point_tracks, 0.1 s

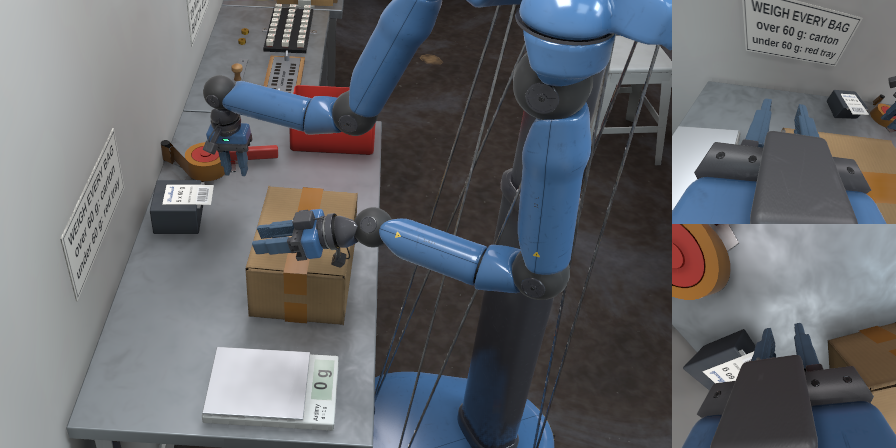R -243 -134 2022, 8 73 68, 98 6 -17, 30. L -143 30 1625, -96 11 27, 14 -64 75, 36. Base. Camera 2112, 2 -77 -64
0: (226.7, 128.0, 1.940)
1: (225.1, 167.2, 2.027)
2: (245.0, 168.2, 2.018)
10: (320.0, 232.0, 1.593)
11: (264.5, 229.1, 1.646)
12: (258.5, 247.8, 1.604)
base: (0.000, 0.000, 0.000)

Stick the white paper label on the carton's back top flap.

0: (212.1, 141.0, 1.891)
1: (217.1, 177.8, 1.986)
2: (237.4, 172.2, 1.984)
10: (319.8, 232.1, 1.593)
11: (264.3, 229.2, 1.646)
12: (258.2, 247.8, 1.604)
